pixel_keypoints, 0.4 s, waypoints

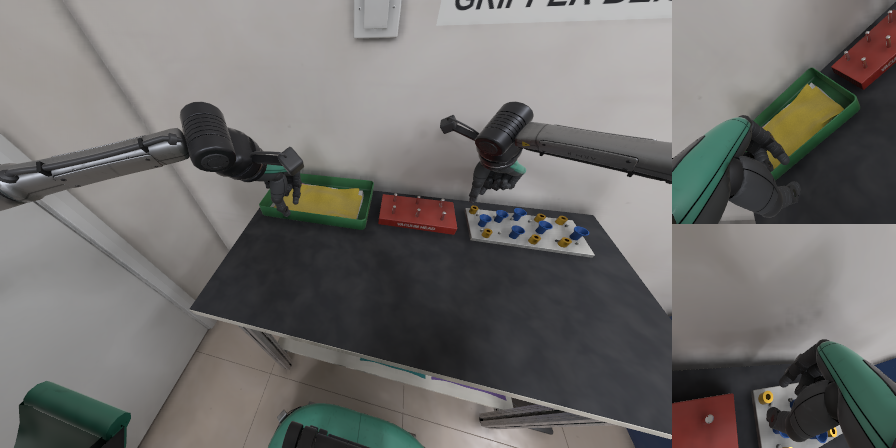R 351 -75 552, 5 69 72, 79 -47 40, 16, tips 15 26 125, 15 68 125, 7 44 74, -10 40 66, -22 39 60. L -96 -41 480, 5 68 73, -36 69 -63, 12, tips 15 -27 124, 15 -66 126, 6 -43 74, -10 -40 66, -21 -39 60. Base. Head 14 35. Camera 446, -5 -68 -73

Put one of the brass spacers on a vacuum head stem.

R665397532639464531645458524t500500500i500499500m500500500l500500500 L441394500450478496459462504t500500500i500500499m500500500r500500499l500500500 B500500500 E500499
